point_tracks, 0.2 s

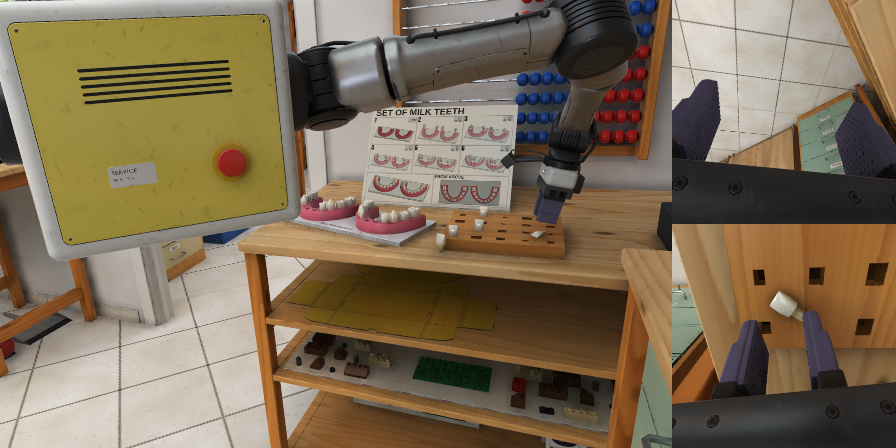R 440 -21 1010, -13 93 35, 23 -32 92, 31. L -399 -261 1016, 7 94 32, 93 -17 32, 94. Base. Camera 1196, -6 -94 -32
0: (561.9, 157.2, 0.967)
1: (546.8, 216.7, 0.987)
2: (542.7, 209.4, 1.033)
10: (134.5, 38.3, 0.977)
11: (173.9, 96.7, 1.034)
12: (116.7, 101.6, 0.998)
base: (0.000, 0.000, 0.000)

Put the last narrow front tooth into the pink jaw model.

0: (564.6, 157.3, 0.983)
1: (551.4, 216.3, 0.989)
2: (536.7, 209.5, 1.036)
10: (134.6, 38.3, 0.977)
11: (174.0, 96.6, 1.035)
12: (116.8, 101.6, 0.998)
